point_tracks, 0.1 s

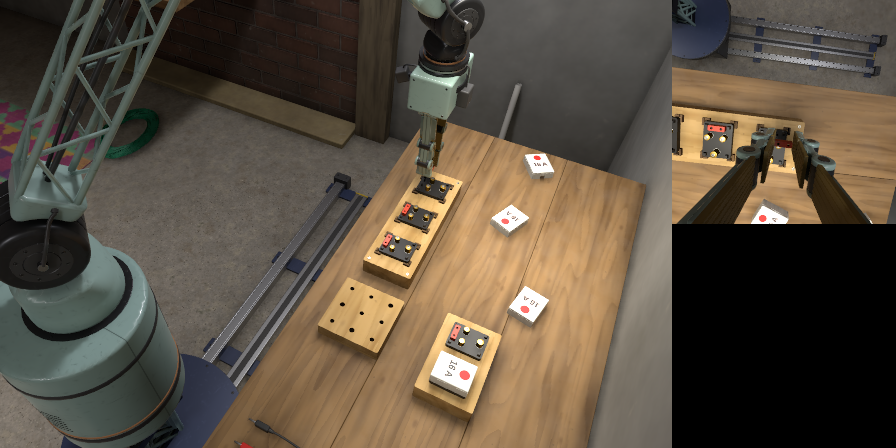R 198 -135 1169, 2 65 76, 48 -67 56, 27. Base. Camera 886, 0 -66 -75
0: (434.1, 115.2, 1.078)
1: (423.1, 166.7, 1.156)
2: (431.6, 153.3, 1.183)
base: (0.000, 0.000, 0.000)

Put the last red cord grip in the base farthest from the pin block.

0: (429.5, 122.3, 1.078)
1: (419.0, 172.1, 1.157)
2: (425.7, 161.6, 1.179)
